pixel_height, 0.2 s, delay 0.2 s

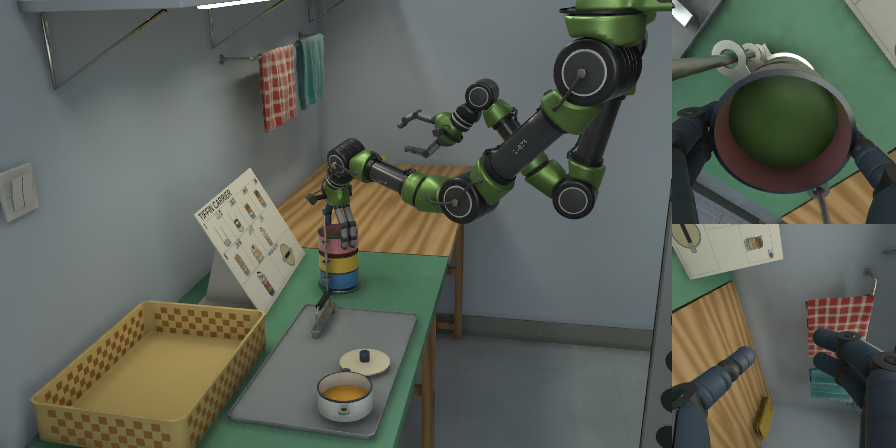R 177 426 1896, -88 23 41, -21 -97 10, 49, tips 0 -34 145, 12 33 146, -12 33 146. L -19 645 1735, 1 100 -1, -43 1 90, 96, tips 0 56 146, 12 -57 147, -12 -57 147. Base. Camera 787, -1 33 94, 100 4 0

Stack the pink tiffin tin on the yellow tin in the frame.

R406135360500500500501t500500500i500501500m500501500 L337239130500500500510t500506500i500494500m500494500 B500500500
